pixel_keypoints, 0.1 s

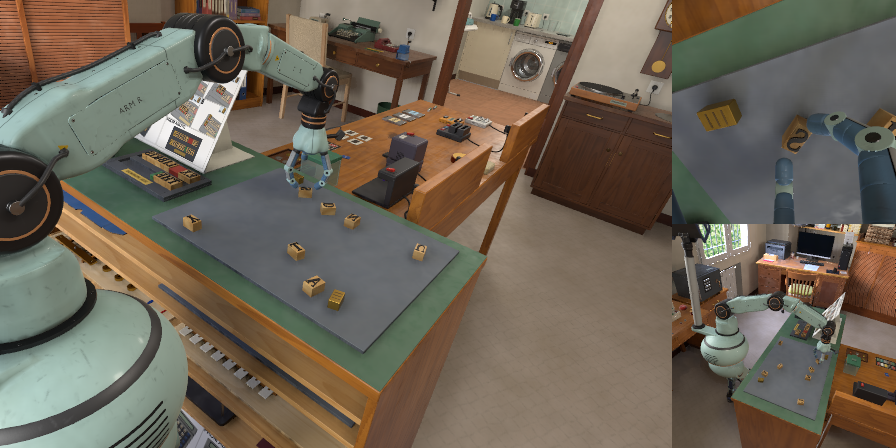R -77 -112 1150, -14 84 52, 11 53 -84, 101, tips 0 -111 126, 28 16 147, -28 16 147. Base. Camera 1412, 14 -85 -51

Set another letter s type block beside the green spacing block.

R474376506467425509470459504t500500500i500500500m500500500
